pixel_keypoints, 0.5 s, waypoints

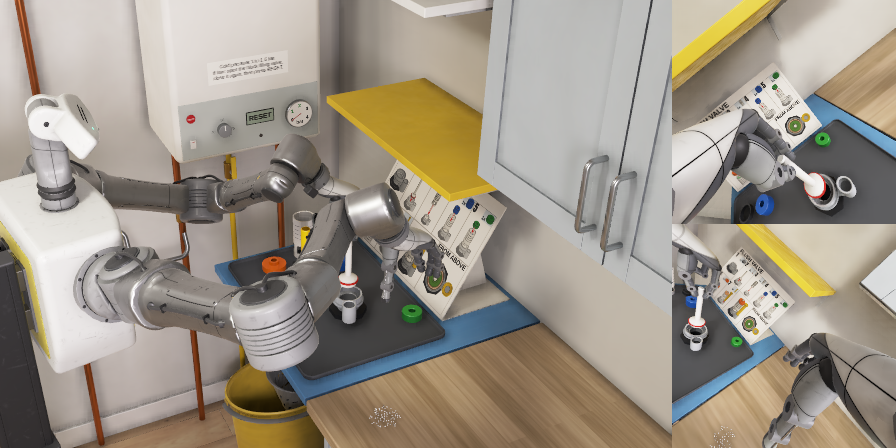R 127 106 1626, 0 86 51, 69 -37 62, 104, tips 9 -10 133, 25 112 135, 7 113 135, -11 113 131. L 28 21 1937, 4 87 49, -94 20 -28, 5, tips 17 -39 134, 26 -60 136, 7 -59 135, -11 -46 60. Base. Camera 1224, 0 -86 -51

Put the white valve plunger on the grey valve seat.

R570501500 L509462510507534510515531509t501488496i498508497m500505498r500500501 B500500500
